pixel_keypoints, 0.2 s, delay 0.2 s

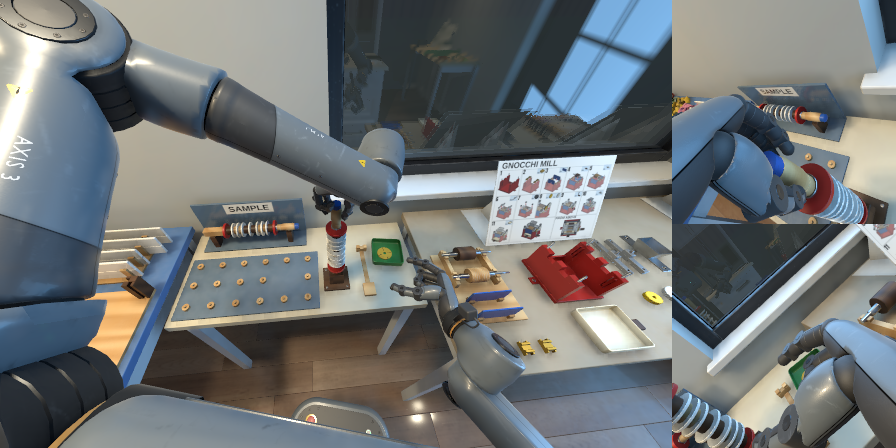R 170 125 549, -76 -17 62, 62 -48 62, 50, tips 16 1 123, 28 91 125, 6 44 74, -13 40 66. L 0 -33 561, 1 67 74, 82 42 -39, 33, tips 17 -22 123, 26 -71 125, 6 -72 125, -13 -40 67. Head 8 47. Camera 715, 0 -68 -73

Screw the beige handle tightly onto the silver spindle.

R622601500561589495574561504t500500500i500499500m500500500r500500500 L499419499510485499489473497t500500500i500500500m500500500r500499499
